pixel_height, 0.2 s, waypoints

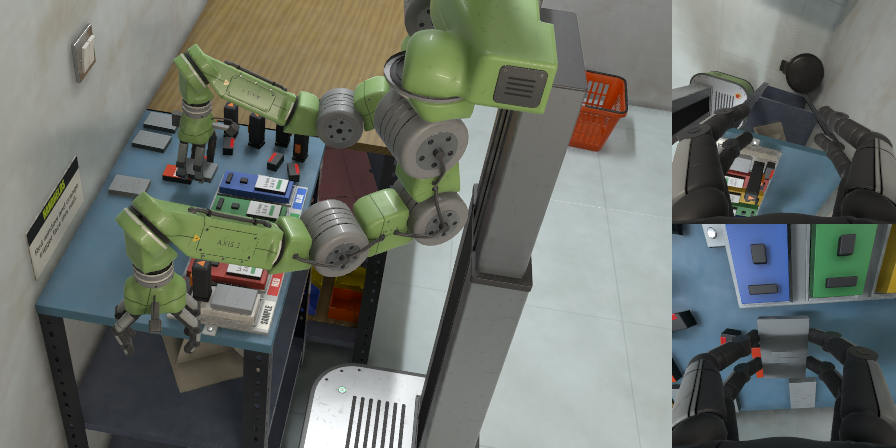R -204 1158 1437, -2 100 0, -19 0 -98, 48, tips 18 -32 146, 18 32 146, -18 32 146, -18 -32 146. L -193 1062 871, 0 100 0, -99 0 -13, 76, tips 18 46 146, 18 -46 147, -18 -46 147, -18 46 147. Base. Camera 1226, 6 67 74, 100 -9 0

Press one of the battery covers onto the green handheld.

R223177074500498498485t500520494i500470491m500471491r500530491 L158338164500500500501i500499500m500499500r500500500
